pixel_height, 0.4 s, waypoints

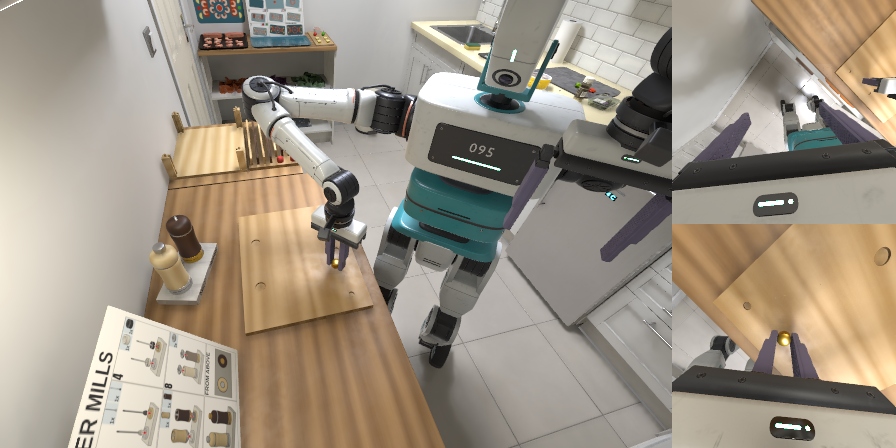R 26 670 513, 0 100 0, -85 0 52, 25. L 355 338 322, 0 100 0, -90 0 44, 128. Base. Camera 719, 3 71 70, 100 -4 0

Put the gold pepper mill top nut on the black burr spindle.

R302250087500436500488 L557234382 B500500500
